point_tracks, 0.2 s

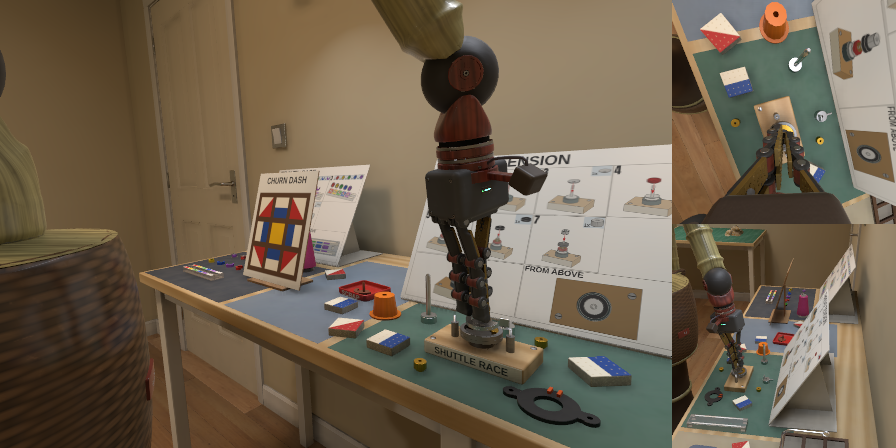R 181 101 502, 16 95 25, 83 -27 49, 3. Base. Camera 251, -5 -99 -13
0: (468.4, 211.7, 0.472)
1: (469.5, 304.4, 0.496)
2: (481.4, 297.7, 0.508)
base: (0.000, 0.000, 0.000)

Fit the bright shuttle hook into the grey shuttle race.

0: (468.6, 211.4, 0.473)
1: (470.4, 303.4, 0.498)
2: (480.6, 297.7, 0.508)
